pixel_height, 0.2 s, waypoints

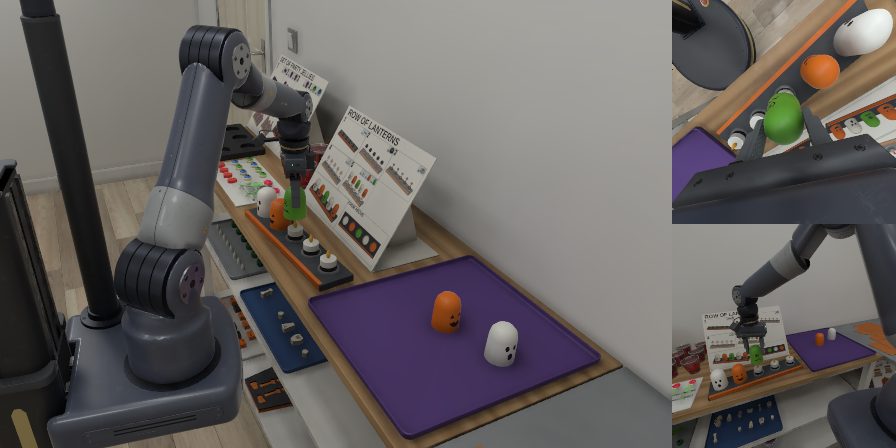R -84 602 1215, 0 100 0, -10 0 99, 51. Base. Camera 738, 1 48 87, 100 -2 0

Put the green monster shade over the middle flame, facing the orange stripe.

R294197131500500500497 B500500500
